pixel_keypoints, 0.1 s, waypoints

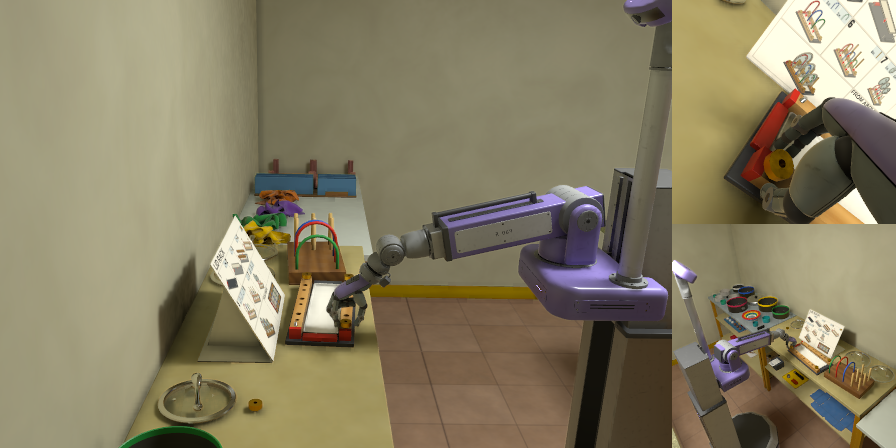R 29 262 1726, -1 95 31, -100 -2 3, 38, tips 15 21 122, 24 74 123, 6 74 123, -8 31 77, -18 32 67. Base. Camera 1659, 2 -96 -29

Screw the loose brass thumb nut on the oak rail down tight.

R510581502516640509502646492t499500500i500500500m500500500r499500501l500500503 B500499500
